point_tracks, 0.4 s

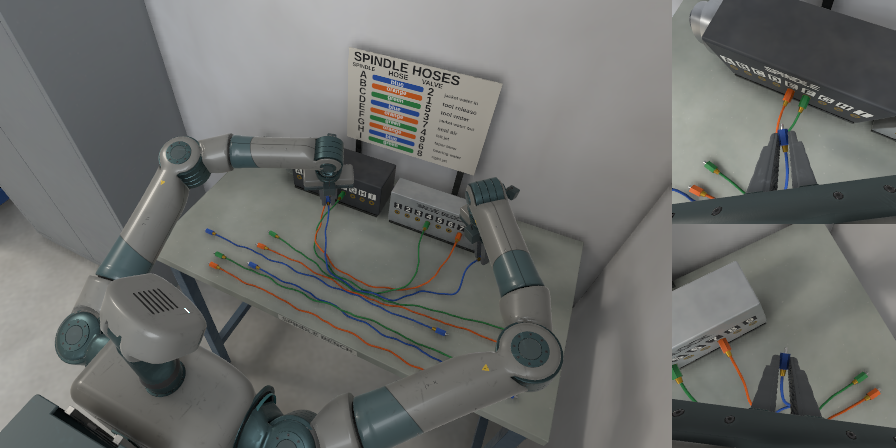R 382 84 1126, 24 55 80, 43 67 -60, 15. L -23 -70 1262, -2 37 93, 100 -6 5, 14. Base. Camera 1006, 0 -66 -75
0: (482.9, 230.4, 1.030)
1: (477.4, 250.6, 1.136)
2: (485.8, 260.1, 1.115)
10: (327.3, 180.2, 1.151)
11: (333.0, 198.8, 1.263)
12: (321.3, 199.5, 1.262)
base: (0.000, 0.000, 0.000)

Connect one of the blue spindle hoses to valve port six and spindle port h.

0: (457.2, 214.6, 1.080)
1: (450.2, 234.6, 1.187)
2: (457.0, 237.9, 1.179)
10: (345.5, 179.2, 1.169)
11: (353.0, 199.3, 1.277)
12: (346.5, 197.7, 1.282)
